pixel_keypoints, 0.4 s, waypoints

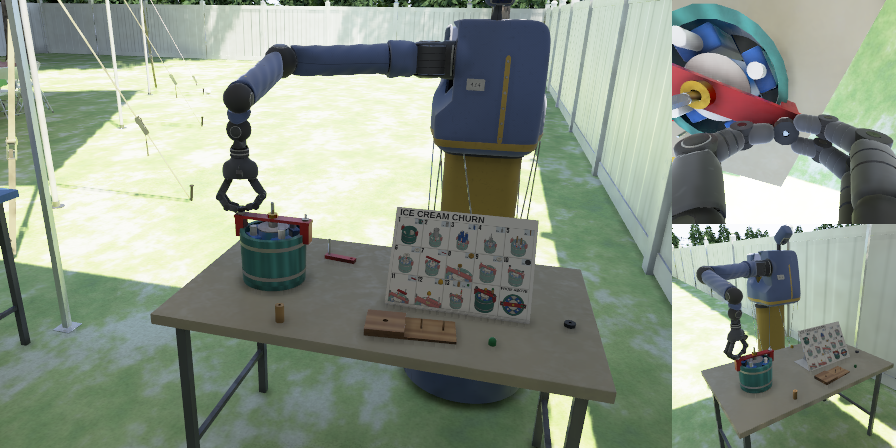R -305 -46 1828, -3 93 38, -100 -1 -6, 20, tips 0 -22 158, 15 20 160, -15 20 160. Base. Camera 822, 1 -94 -35

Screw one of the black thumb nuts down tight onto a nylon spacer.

R404425500413478500397477499t500497500i500502500m500503500 B500500500
